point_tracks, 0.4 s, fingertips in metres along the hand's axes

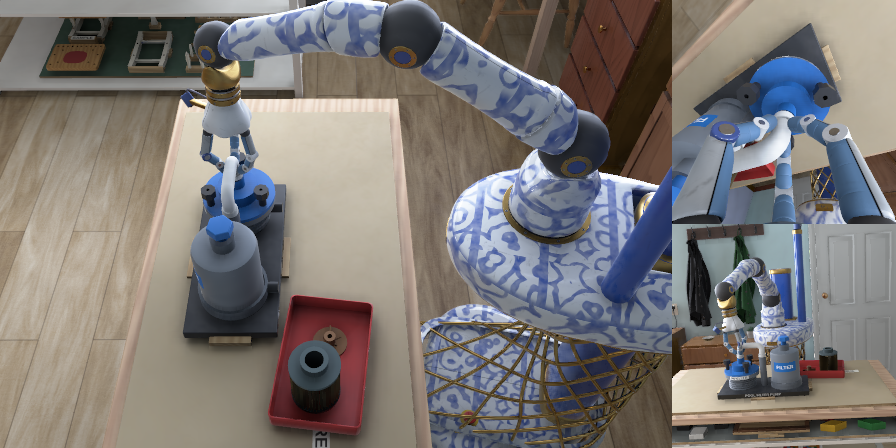R -197 -115 1218, -1 72 70, 88 -33 35, 17, tips 0 -18 146, 11 7 145, -17 9 146. Base. Camera 1874, 0 -62 -78
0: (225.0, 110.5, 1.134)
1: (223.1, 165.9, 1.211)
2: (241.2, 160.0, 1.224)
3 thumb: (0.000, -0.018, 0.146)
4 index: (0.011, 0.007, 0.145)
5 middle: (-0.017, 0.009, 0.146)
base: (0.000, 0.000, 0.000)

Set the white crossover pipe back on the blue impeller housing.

0: (225.3, 112.1, 1.137)
1: (226.9, 166.0, 1.217)
2: (237.6, 162.6, 1.225)
3 thumb: (-0.001, -0.007, 0.141)
4 index: (0.001, 0.001, 0.139)
5 middle: (-0.003, 0.000, 0.138)
